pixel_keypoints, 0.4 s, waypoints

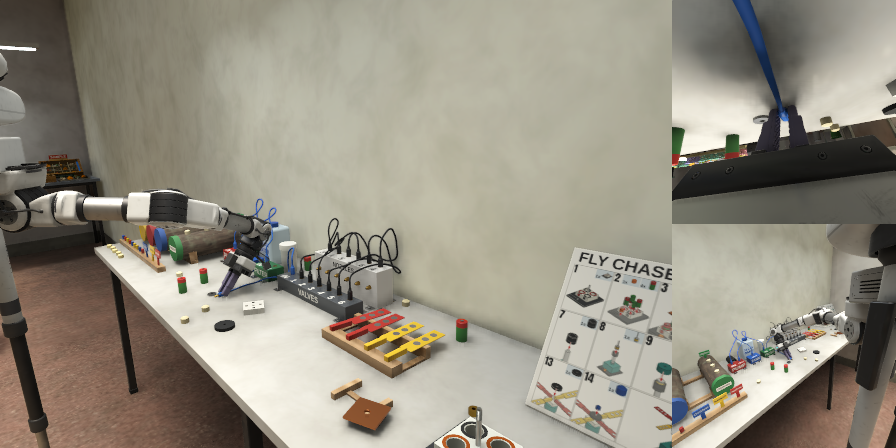R -350 210 1362, -45 87 -21, 63 14 -76, 13. Base. Camera 504, -4 -97 -22

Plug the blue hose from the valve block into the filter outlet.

R398483473393538495395540502
